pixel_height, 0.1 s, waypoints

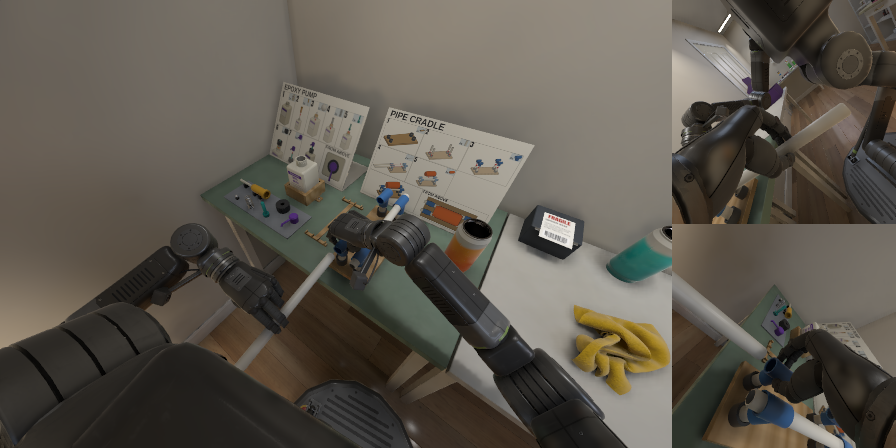R 10 488 367, -5 94 34, -78 -25 57, 22, tips 15 28 124, 24 65 125, 5 65 125, -10 43 56, -22 42 51. L -133 489 169, 44 87 -23, -70 49 51, 15, tips 15 -31 124, 23 -61 125, 6 -61 125, -10 -43 56, -22 -41 51. Base. Head 26 46. Camera 593, -1 75 67, 100 2 0

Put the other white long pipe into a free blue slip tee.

R342243105501500499485t504528490i498486495m500485494r500500500l501499501 L277318105500500500485t501477491i499510497m499512494r500500500l501500500 B500501500 E495499
